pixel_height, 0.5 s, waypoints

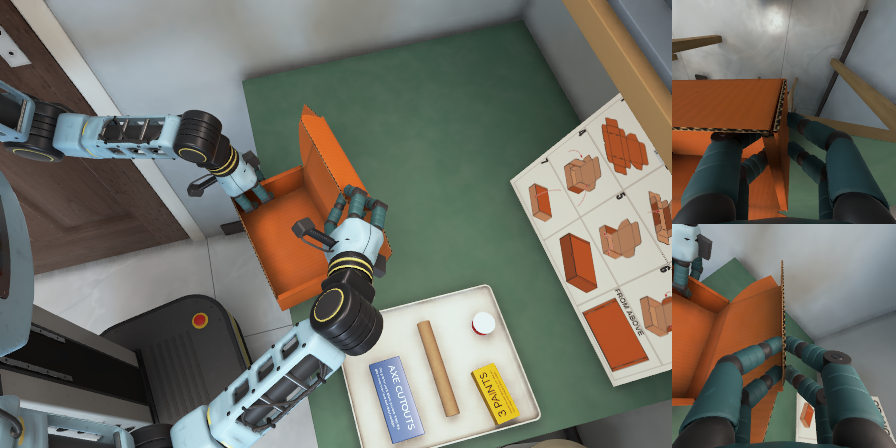R 4 668 356, 7 37 93, 59 -77 27, 0, tips 19 -7 129, 19 6 130, -19 5 131, -19 -8 131. L -189 869 480, 28 96 3, -38 8 92, 3, tips 19 8 130, 19 -11 131, -19 -10 130, -19 9 130. Base. Camera 901, -4 90 43, 100 4 0

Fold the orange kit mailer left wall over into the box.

R352199242484499533500t500519489i500467475m500467475r500534475 L258194031500500500497t500480489i500535476m500534475r500467478 B500500500
